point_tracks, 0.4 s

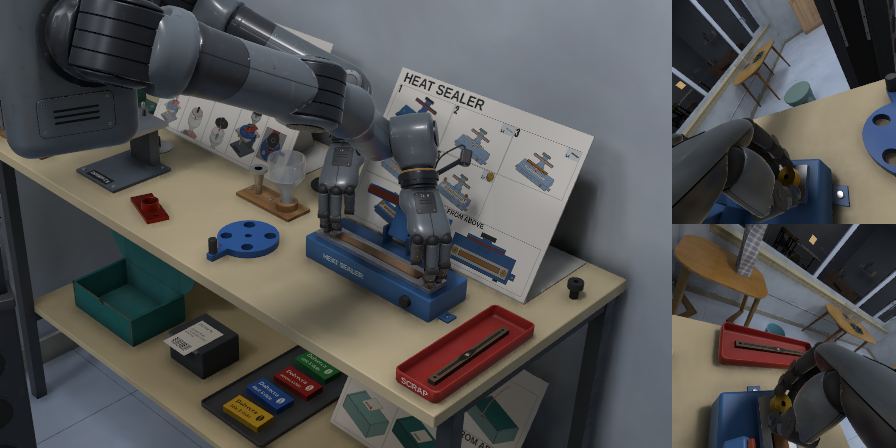R 157 75 1731, -2 87 49, 14 49 -86, 17, tips 17 28 123, 25 62 125, 6 61 123, -14 43 56. L -5 -7 1871, 0 87 49, 16 -49 86, 15, tips 19 -30 123, 25 -65 125, 6 -58 122, -14 -43 56. Base. Camera 1001, 2 -87 -50
0: (435.6, 204.6, 1.672)
1: (428.3, 263.2, 1.746)
2: (433.3, 275.0, 1.715)
3: (0.017, 0.028, 0.123)
4: (0.025, 0.062, 0.125)
5: (0.006, 0.061, 0.123)
6: (-0.014, 0.043, 0.056)
10: (331.9, 157.8, 1.812)
11: (333.6, 214.2, 1.886)
12: (330.4, 223.7, 1.856)
13: (0.019, -0.030, 0.123)
14: (0.025, -0.065, 0.125)
15: (0.006, -0.058, 0.122)
16: (-0.014, -0.043, 0.056)
base: (0.000, 0.000, 0.000)

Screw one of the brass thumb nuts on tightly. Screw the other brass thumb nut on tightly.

0: (435.7, 205.4, 1.672)
1: (429.4, 266.3, 1.740)
2: (432.3, 273.3, 1.722)
3: (0.020, 0.047, 0.117)
4: (0.024, 0.052, 0.120)
5: (0.006, 0.055, 0.121)
6: (-0.013, 0.043, 0.056)
10: (331.6, 159.0, 1.810)
11: (331.9, 217.5, 1.878)
12: (330.1, 223.0, 1.860)
13: (0.022, -0.050, 0.117)
14: (0.024, -0.054, 0.121)
15: (0.006, -0.053, 0.120)
16: (-0.013, -0.043, 0.056)
